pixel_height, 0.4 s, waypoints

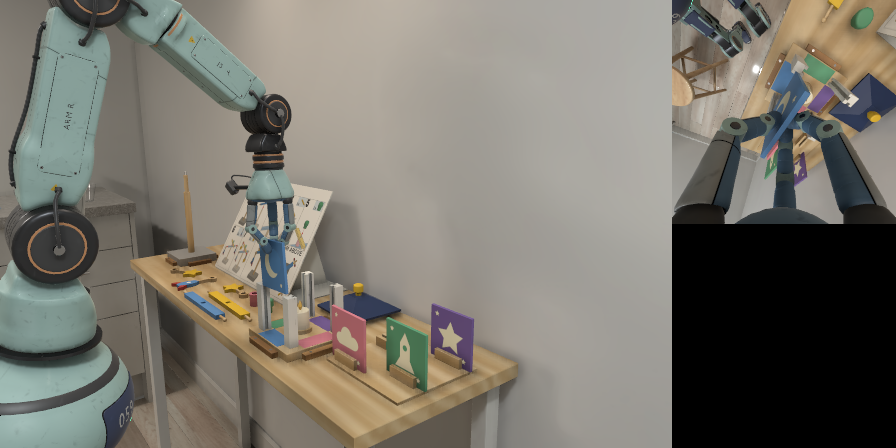R -128 258 1010, 2 100 -7, 83 2 56, 1, tips 0 -11 146, 6 5 145, -4 5 146. Base. Camera 462, 0 21 98, 100 2 0

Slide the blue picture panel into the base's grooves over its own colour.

R274257181506500505532t500528482i470481471m528481471 B500500500
